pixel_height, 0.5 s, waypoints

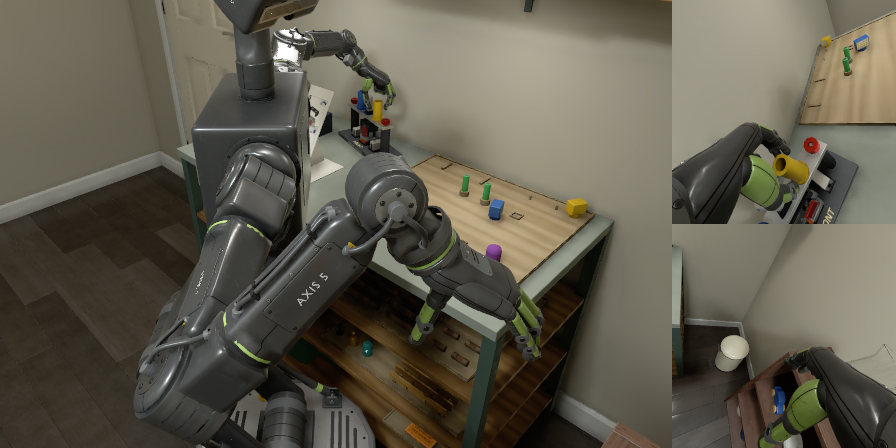R 147 442 438, 0 100 0, 100 0 -1, 96, tips 15 -12 123, 21 106 124, 4 106 125, -13 107 122, -28 104 102. L 127 631 1659, 3 100 -2, -100 3 8, 38, tips 14 -20 124, 23 -74 125, 6 -74 125, -10 -42 59, -21 -40 54. Base. Camera 801, -1 55 84, 100 1 0

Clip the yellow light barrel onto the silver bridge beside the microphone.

R469335359500500500500t500500500 L377093209500500500501t500501500i500499500m500499500r500501506l500500504 B500500500
